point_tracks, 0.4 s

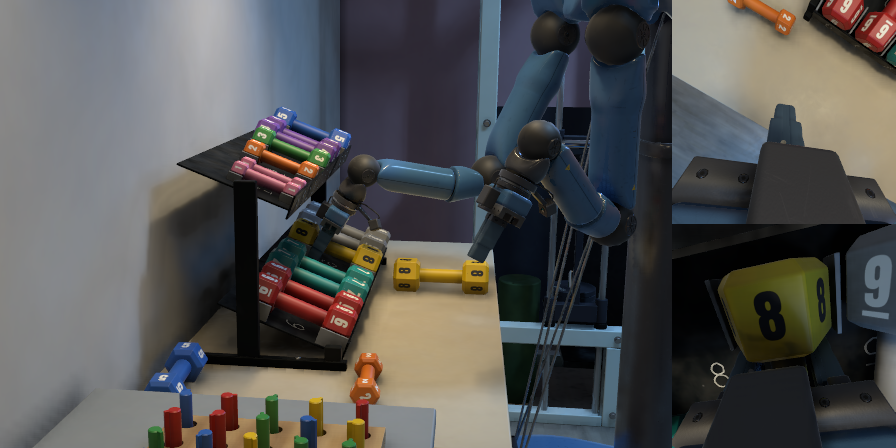R -45 66 2096, -49 84 24, 15 -19 97, 49. L 251 52 1579, -47 88 7, -23 -20 95, 0. Base. Camera 587, 0 -98 -21
0: (340.8, 207.9, 2.067)
1: (313.3, 254.4, 2.062)
2: (318.1, 247.9, 2.129)
10: (510.0, 192.7, 1.570)
11: (475.0, 251.3, 1.589)
12: (479.2, 254.0, 1.570)
base: (0.000, 0.000, 0.000)

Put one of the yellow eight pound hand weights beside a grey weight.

0: (341.5, 207.9, 2.068)
1: (314.0, 254.4, 2.064)
2: (318.7, 247.8, 2.130)
10: (508.2, 192.7, 1.571)
11: (473.6, 251.6, 1.588)
12: (478.0, 254.2, 1.569)
